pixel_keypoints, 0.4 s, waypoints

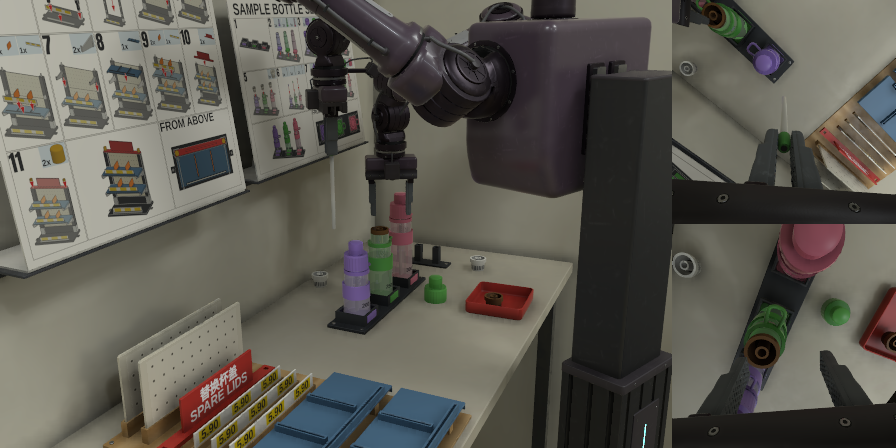R 122 -33 1564, 3 96 28, 100 -3 0, 66. L -9 -147 1360, 2 96 28, 18 28 -94, 11. Base. Camera 632, -3 -96 -28

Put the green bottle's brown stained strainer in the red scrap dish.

R541395498522474498561473498 L493292500496387502493383498 B499500500
